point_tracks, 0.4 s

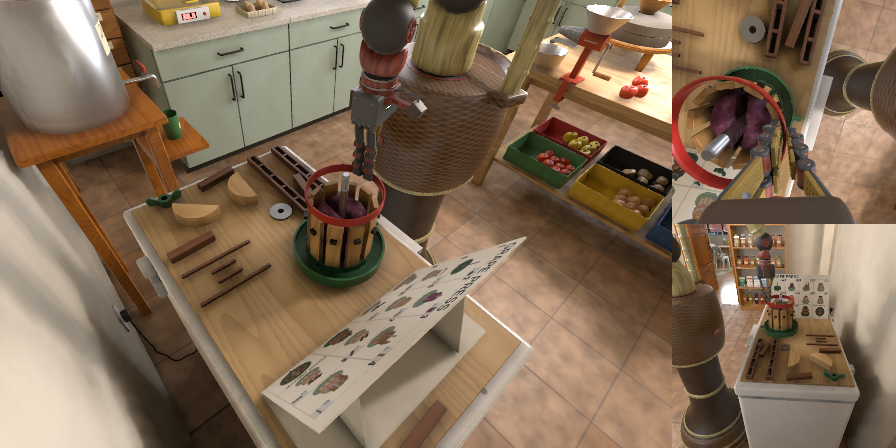R 63 -119 739, -6 67 74, 57 -59 58, 7. Base. Camera 674, 6 -68 -73
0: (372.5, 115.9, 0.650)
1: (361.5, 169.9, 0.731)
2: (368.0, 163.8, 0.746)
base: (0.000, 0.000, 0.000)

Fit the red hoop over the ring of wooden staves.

0: (368.3, 123.7, 0.653)
1: (360.2, 174.5, 0.739)
2: (365.2, 169.4, 0.750)
